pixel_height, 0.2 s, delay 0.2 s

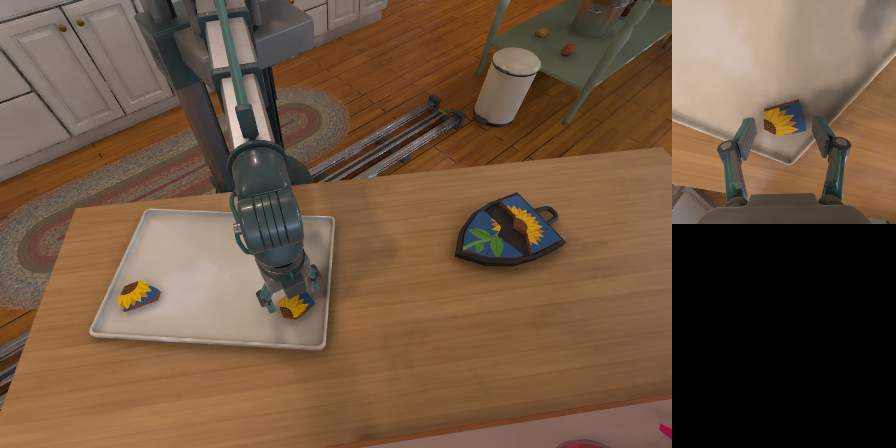R -84 584 251, 0 100 0, 88 0 48, 71. Camera 627, -1 82 57, 100 1 0

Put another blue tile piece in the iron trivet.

R292297026
